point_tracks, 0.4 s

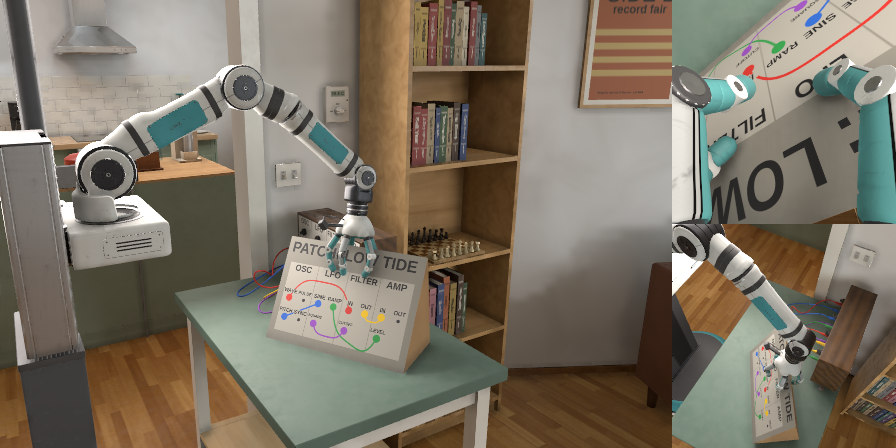R 44 122 1549, -9 99 10, 49 -4 87, 84, tips 0 -48 147, 48 -18 147, 29 42 147, -29 42 147, -48 -17 147. Base. Camera 735, -1 -96 -27
0: (354.8, 224.2, 1.538)
1: (341.9, 269.6, 1.504)
2: (359.4, 265.3, 1.595)
3: (0.000, -0.048, 0.147)
4: (0.048, -0.018, 0.147)
5: (0.029, 0.042, 0.147)
6: (-0.029, 0.042, 0.147)
7: (-0.048, -0.017, 0.147)
base: (0.000, 0.000, 0.000)

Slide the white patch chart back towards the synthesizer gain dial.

0: (345.9, 221.6, 1.563)
1: (331.6, 265.2, 1.542)
2: (350.5, 262.5, 1.612)
3: (0.000, -0.048, 0.146)
4: (0.031, 0.016, 0.136)
5: (0.019, 0.007, 0.134)
6: (-0.020, 0.004, 0.133)
7: (-0.028, 0.012, 0.137)
